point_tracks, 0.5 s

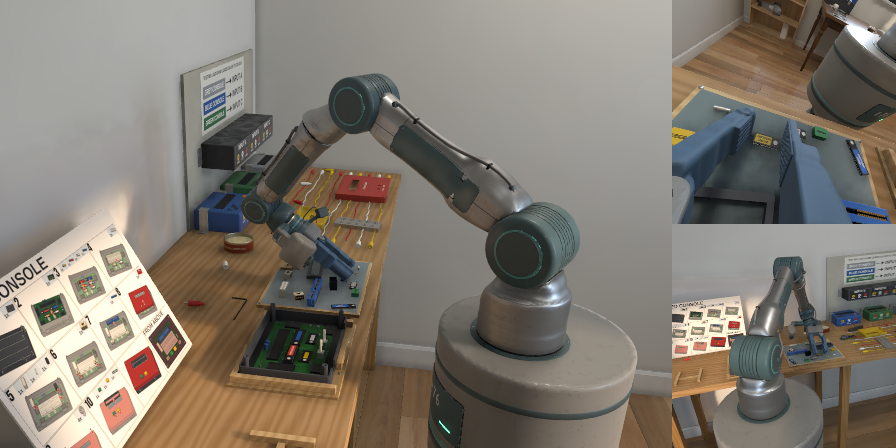R 23 111 1528, 77 64 5, -15 26 -96, 37. Base. Camera 660, 4 -94 -35
0: (304.7, 238.1, 1.522)
1: (346.9, 267.6, 1.555)
2: (343.6, 275.7, 1.501)
base: (0.000, 0.000, 0.000)

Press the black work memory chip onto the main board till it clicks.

0: (305.1, 240.6, 1.525)
1: (347.1, 270.0, 1.558)
2: (344.0, 278.1, 1.504)
